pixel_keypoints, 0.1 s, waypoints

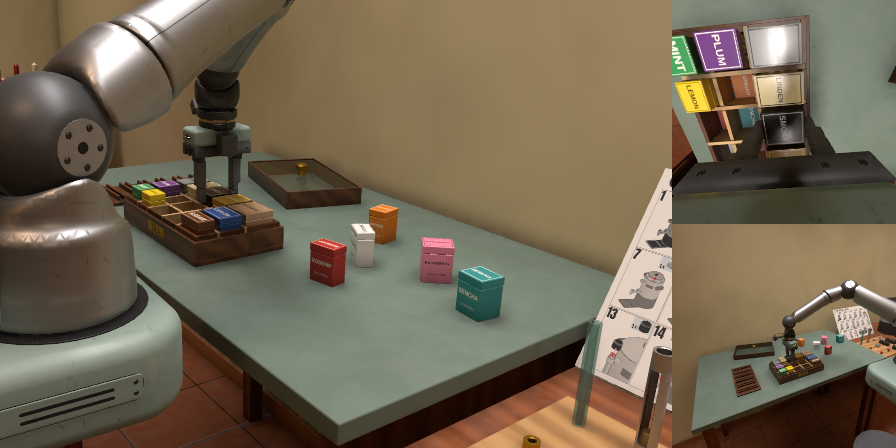R -213 -55 1267, -5 95 31, 79 -15 59, 53. Base. Camera 411, 4 -95 -31

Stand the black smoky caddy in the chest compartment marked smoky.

R381353500360456498402448502 B500500500
